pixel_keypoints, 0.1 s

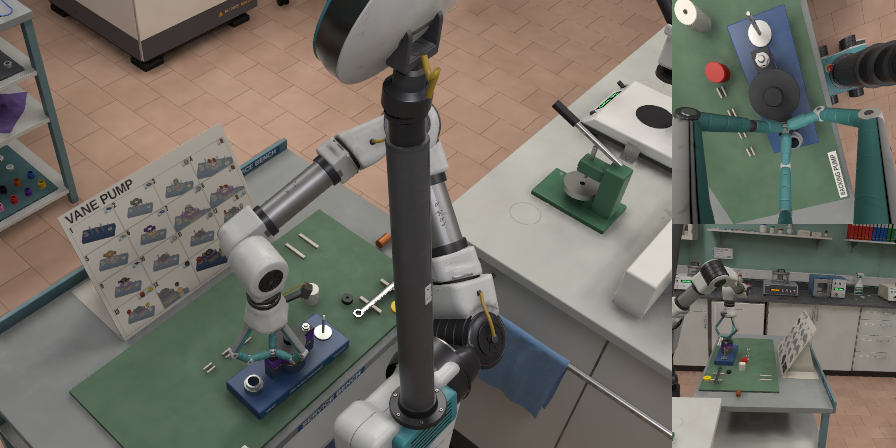R -122 261 1536, 2 65 76, -3 76 -65, 8, tips 0 -8 166, 12 4 167, -8 7 166. Camera 1375, 5 -70 -72

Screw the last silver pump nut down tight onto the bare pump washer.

R432647501438687502436710500t500513494i474492482m521487483
